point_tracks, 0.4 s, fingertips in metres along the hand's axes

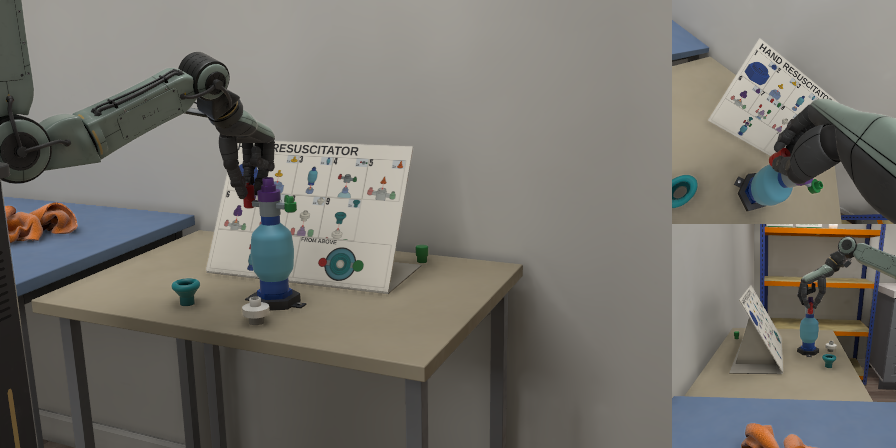R -171 -70 1645, 6 95 29, 48 -28 83, 9, tips 20 41 148, 29 68 150, 7 71 149, -13 52 67. Base. Camera 1328, -4 -97 -25
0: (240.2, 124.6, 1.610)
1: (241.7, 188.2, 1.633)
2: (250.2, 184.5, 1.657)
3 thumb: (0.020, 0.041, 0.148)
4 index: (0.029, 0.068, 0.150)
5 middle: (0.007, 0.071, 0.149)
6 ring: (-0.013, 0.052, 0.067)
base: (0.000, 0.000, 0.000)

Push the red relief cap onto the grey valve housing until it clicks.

0: (241.9, 131.9, 1.615)
1: (244.2, 194.7, 1.641)
2: (250.1, 192.1, 1.657)
3 thumb: (0.024, 0.080, 0.130)
4 index: (0.027, 0.048, 0.141)
5 middle: (0.007, 0.051, 0.140)
